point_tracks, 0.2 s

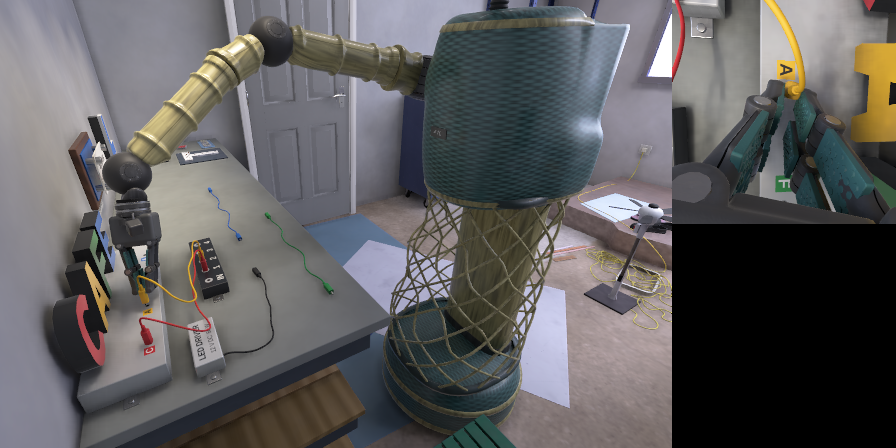R -407 125 709, 9 99 11, -97 11 -21, 12. Base. Camera 516, -2 -89 -46
0: (135.3, 226.2, 0.695)
1: (152.1, 280.8, 0.712)
2: (135.8, 283.0, 0.706)
base: (0.000, 0.000, 0.000)

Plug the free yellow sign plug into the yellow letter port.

0: (136.9, 230.4, 0.700)
1: (150.6, 284.9, 0.716)
2: (140.4, 286.3, 0.712)
